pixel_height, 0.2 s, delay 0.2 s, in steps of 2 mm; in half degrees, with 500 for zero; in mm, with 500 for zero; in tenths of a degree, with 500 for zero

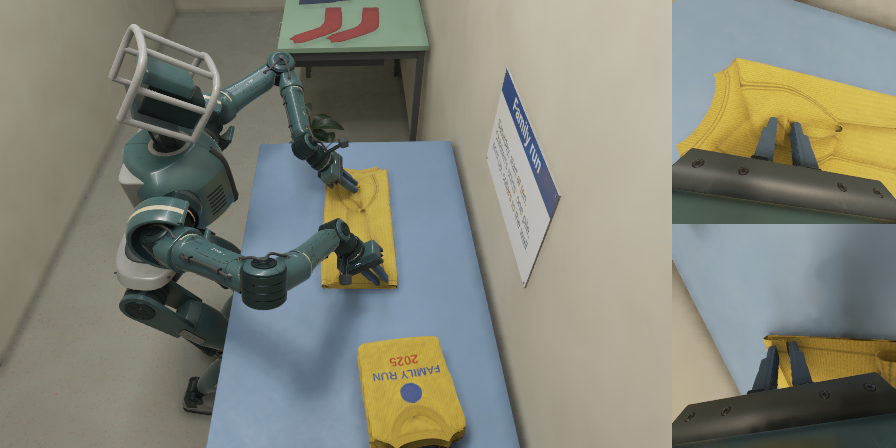R 85 1100 853, 56 83 -1, -83 56 1, 16. L 23 1095 1209, 67 74 0, -1 0 -100, 20. Base. Camera 1906, -2 72 69, 100 3 0

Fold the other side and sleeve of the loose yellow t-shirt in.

R378278402501500529501 L353185405500500526500 B500500500
